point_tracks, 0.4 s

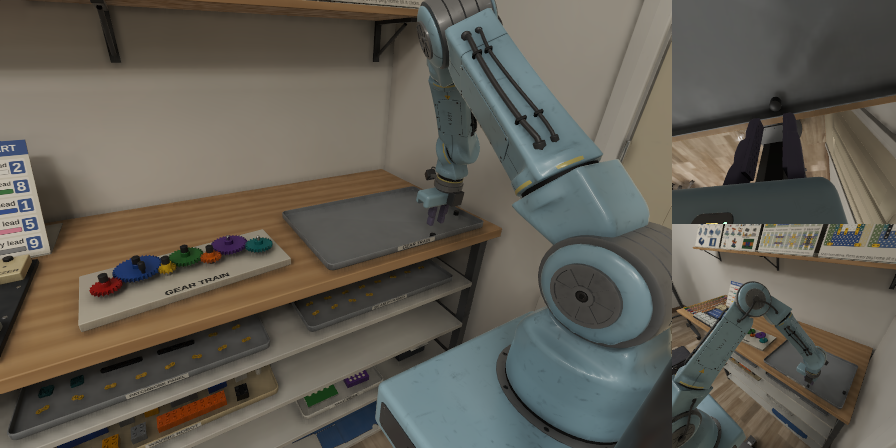R 272 -15 907, -6 85 53, 89 -19 41, 24. Camera 455, 1 -89 -45
0: (449.4, 175.4, 0.843)
1: (432.0, 218.9, 0.898)
2: (445.0, 215.9, 0.916)

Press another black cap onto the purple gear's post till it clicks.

0: (448.9, 179.3, 0.848)
1: (431.7, 222.3, 0.903)
2: (444.5, 219.2, 0.921)
